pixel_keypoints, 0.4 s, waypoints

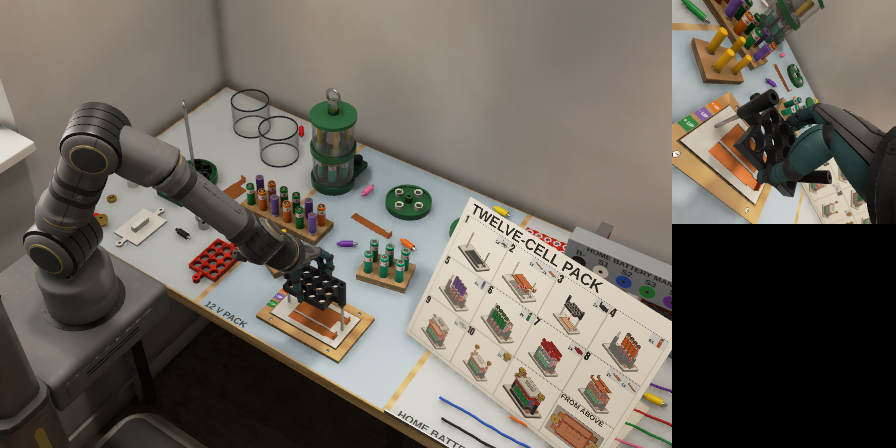R -44 114 1480, 17 79 59, 57 -57 60, 66, tips 12 1 104, 18 79 105, 4 80 105. Base. Camera 2029, 0 -72 -69

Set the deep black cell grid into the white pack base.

R465532516465621518487588512t502522500i500486501m500492500
